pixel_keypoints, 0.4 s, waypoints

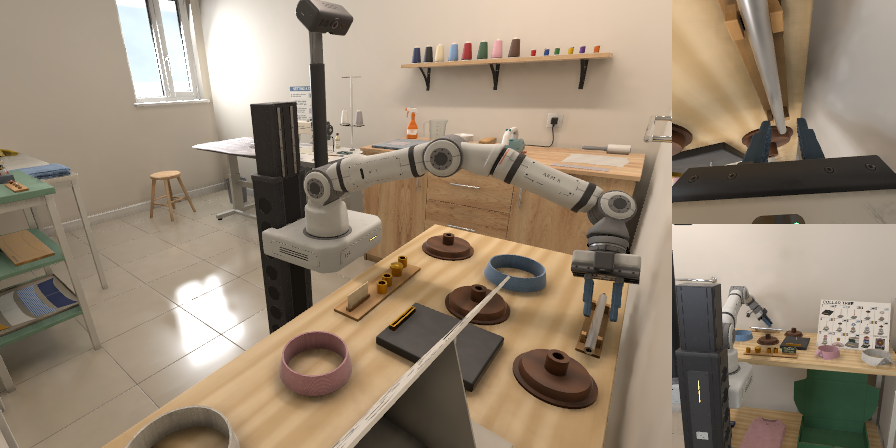R 525 176 726, -29 92 -26, 76 5 -65, 32. Base. Camera 500, -3 -93 -36

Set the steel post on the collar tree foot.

R762567518741646518771656519 B500500500
